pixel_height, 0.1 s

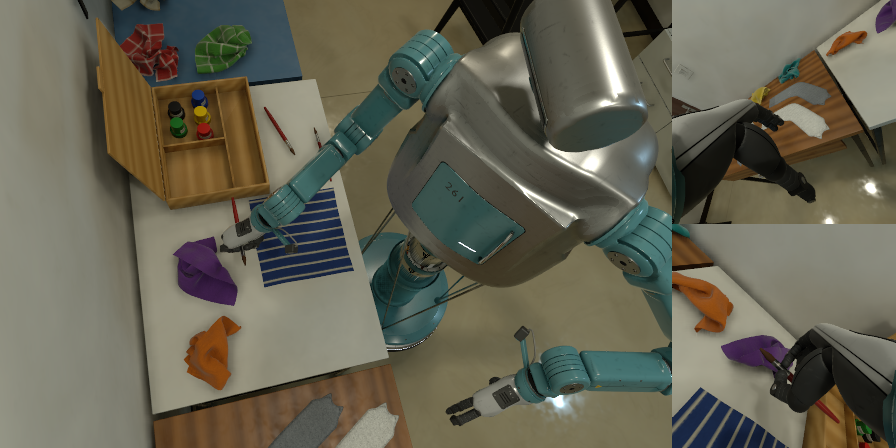R -93 1137 370, 0 100 0, -97 0 -23, 0, tips 18 35 106, 19 56 107, 6 44 65. L 420 1032 26, 0 100 1, 84 -1 54, 96, tips 15 12 123, 21 -106 124, 4 -106 125. Base. Camera 1275, 11 92 36, 99 -12 0

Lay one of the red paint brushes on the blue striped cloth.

R254247123500500500499t500503499i500498499m500500500 L472397243
